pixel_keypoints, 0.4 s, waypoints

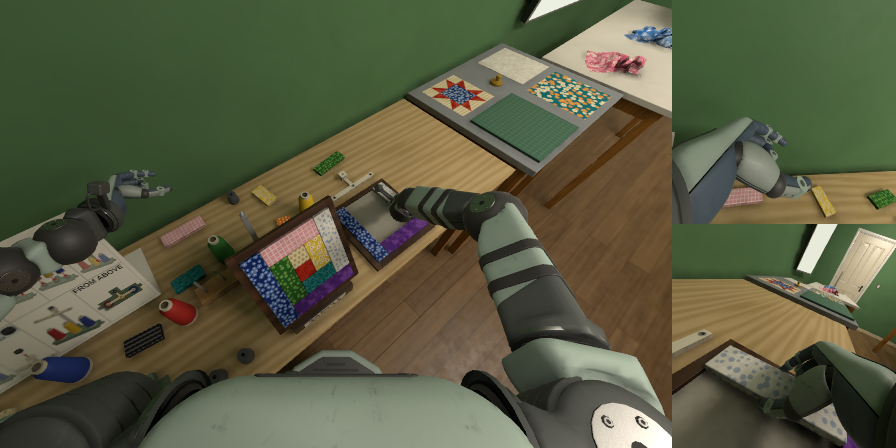R 206 -86 898, -25 10 96, 79 -55 26, 26, tips 11 12 105, 12 63 105, 5 38 52, -8 36 47. L -383 -92 558, 57 -32 76, 76 55 -34, 33, tips 13 -8 104, 13 -71 105, 6 -36 62, -9 -33 56. Base. Head 0 58. Camera 749, 0 -53 -85

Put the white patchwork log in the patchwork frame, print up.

R578455511552469507564456510t501500500i500501500m500500500r500499501 L250453501329443503317427499t499500500i500500500m500500499r500500500 B500500499 E500499
